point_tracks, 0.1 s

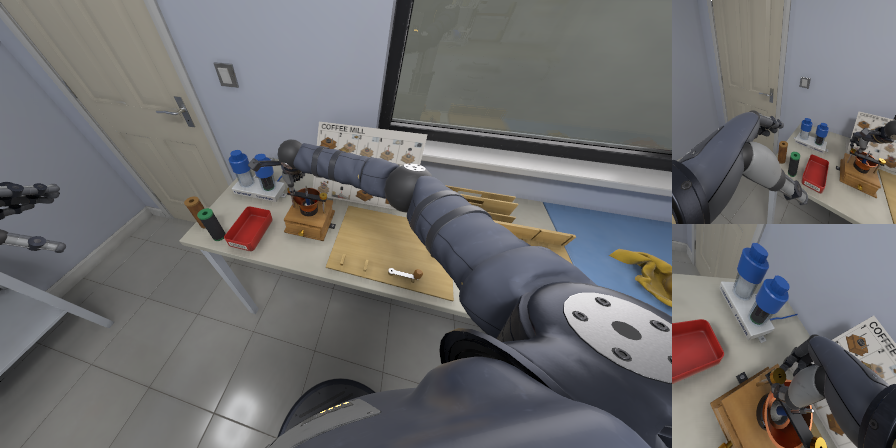R -155 -125 790, 0 66 75, -26 -73 63, 10, tips 16 30 124, 16 64 126, 7 45 70, -10 42 61, -21 41 56. L -470 -11 369, 53 2 85, 50 80 -33, 96, tips 15 12 123, 21 -106 124, 4 -106 125, -13 -107 122, -28 -104 102. Base. Head -24 49. Camera 672, 0 -66 -75
0: (285.2, 157.7, 0.700)
1: (291.7, 190.2, 0.781)
2: (290.5, 184.9, 0.800)
3: (0.016, 0.030, 0.124)
4: (0.016, 0.064, 0.126)
5: (0.007, 0.045, 0.070)
6: (-0.010, 0.042, 0.061)
7: (-0.021, 0.041, 0.056)
10: (-111.9, 211.5, 0.267)
11: (53.0, 245.5, 0.350)
12: (47.2, 189.5, 0.388)
13: (0.015, 0.012, 0.123)
14: (0.021, -0.106, 0.124)
15: (0.004, -0.106, 0.125)
16: (-0.013, -0.107, 0.122)
17: (-0.028, -0.104, 0.102)
base: (0.000, 0.000, 0.000)
head: (-0.418, 0.853)

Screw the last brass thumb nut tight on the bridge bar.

0: (284.8, 157.7, 0.699)
1: (291.4, 190.9, 0.777)
2: (289.9, 184.2, 0.801)
3: (0.016, 0.025, 0.124)
4: (0.014, 0.069, 0.125)
5: (0.007, 0.045, 0.069)
7: (-0.021, 0.041, 0.055)
10: (-112.6, 211.8, 0.267)
11: (52.6, 245.7, 0.350)
12: (46.8, 189.6, 0.388)
